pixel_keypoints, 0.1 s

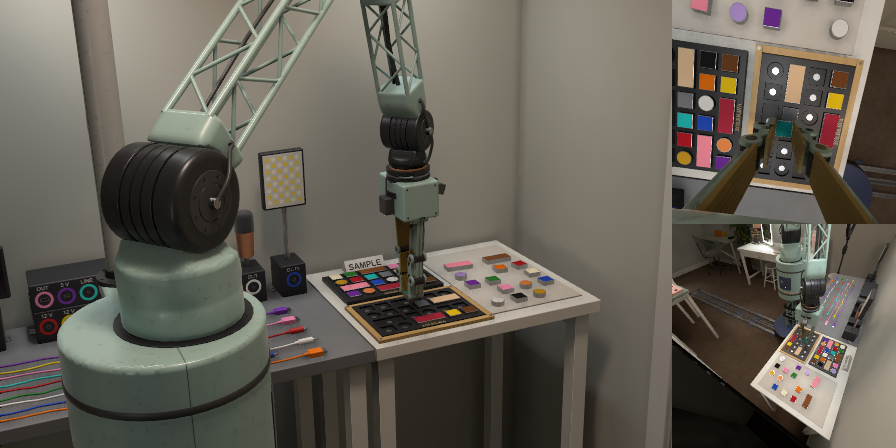R 161 128 1909, 5 94 33, 37 29 -88, 27. Base. Camera 795, -4 -95 -32

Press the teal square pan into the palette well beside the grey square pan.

R568513496565588493574598497 B500500500
